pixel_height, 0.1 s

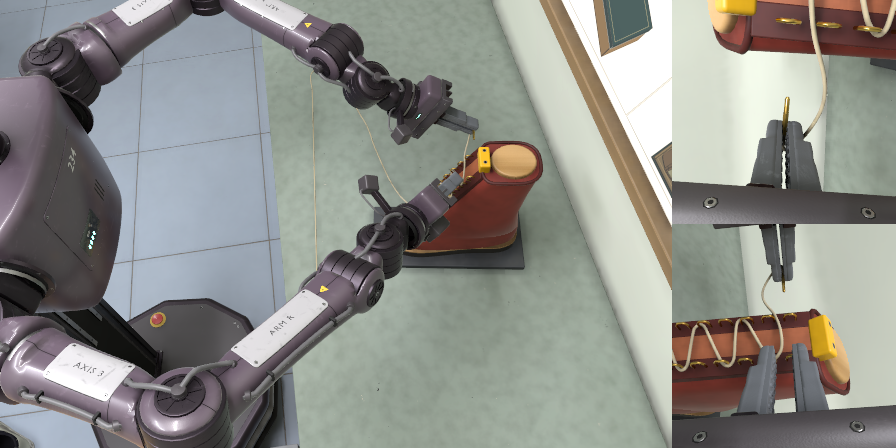R 125 844 571, 59 31 75, 49 -87 -3, 12. L 173 864 709, 87 49 -6, -49 87 3, 3. Base. Camera 1103, -7 86 51, 100 8 0

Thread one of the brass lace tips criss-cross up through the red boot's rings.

R451173260500500500500 L461131253500500500497 B500500500
